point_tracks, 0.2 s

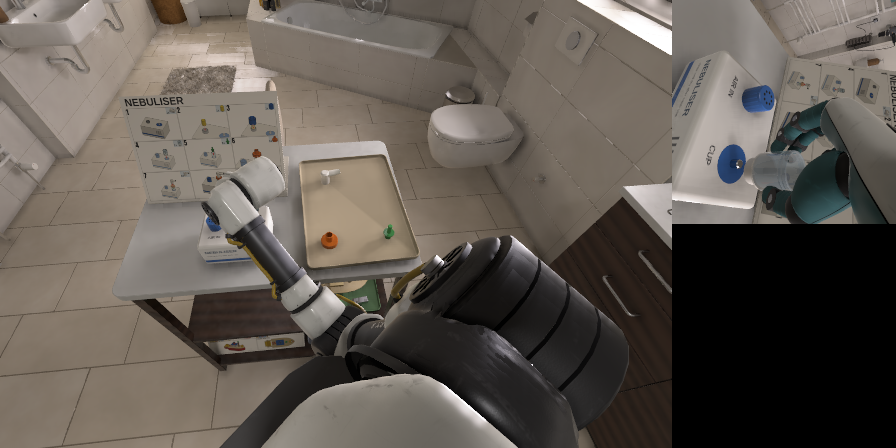R -217 -40 728, 10 18 98, -98 -16 13, 30, tips 14 23 124, 24 68 125, 6 68 125, -10 43 56, -22 42 51. Base. Head -47 52. Camera 701, 0 -62 -79
0: (220.0, 192.5, 0.611)
1: (253.7, 208.0, 0.725)
2: (234.1, 204.7, 0.732)
3: (0.014, 0.023, 0.124)
4: (0.024, 0.068, 0.125)
5: (0.006, 0.068, 0.125)
6: (-0.010, 0.043, 0.056)
7: (-0.022, 0.042, 0.051)
base: (0.000, 0.000, 0.000)
head: (-0.820, 0.906)

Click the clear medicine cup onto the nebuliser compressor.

0: (219.1, 195.1, 0.616)
1: (249.7, 209.5, 0.731)
2: (236.0, 207.2, 0.736)
3: (0.018, 0.060, 0.110)
4: (0.021, 0.048, 0.119)
5: (0.005, 0.050, 0.117)
